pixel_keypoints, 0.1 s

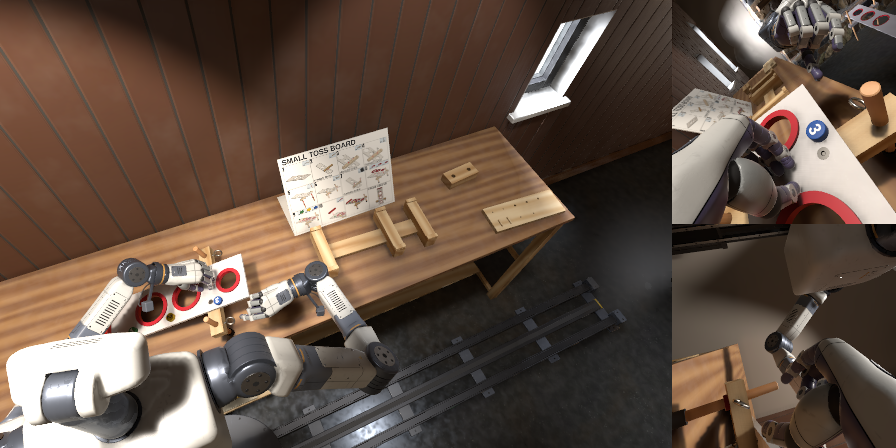R -252 252 1253, -87 25 42, -33 34 -88, 29, tips 14 16 125, 15 77 126, 6 44 70, -10 39 62, -22 40 56. L -403 194 1320, 23 45 86, -93 36 6, 14, tips 15 -33 124, 21 -61 125, 4 -61 125, -12 -62 122, -28 -64 109. Base. Camera 1362, 6 -54 -84

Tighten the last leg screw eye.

R455605485425609488415624482t500498500i500501500m500499504r500500502l500500502 L348573504362597504375590504t497510502i500500500m500500500l500500500 B500500500
